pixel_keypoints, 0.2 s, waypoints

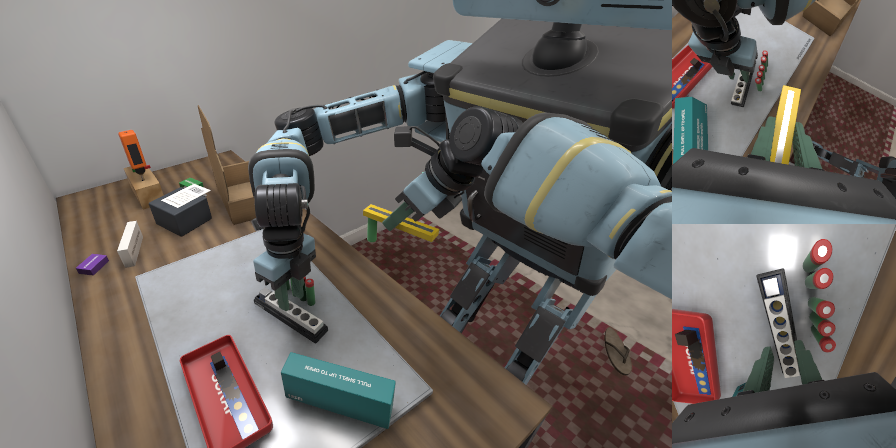R -87 143 701, 2 83 55, 59 -46 67, 31. L 103 -10 622, -44 48 76, 62 -46 64, 24. Base. Camera 591, -3 -82 -57

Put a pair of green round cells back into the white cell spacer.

R448520499446606496458585498 L604429500564482495554497505 B500500500
